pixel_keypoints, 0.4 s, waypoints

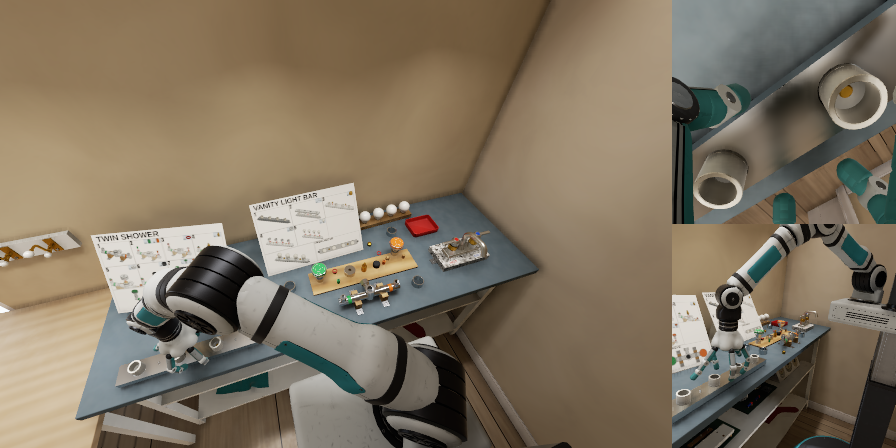R -440 391 803, 4 68 73, 30 69 -66, 81, tips 0 -48 147, 110 -36 132, 28 40 147, -29 40 147, -110 -36 131. Base. Camera 910, 0 -69 -72

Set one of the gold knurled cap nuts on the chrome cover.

R340663493359663490357707498t500504500i503499497m498497500r502498500l497499498 B500500500
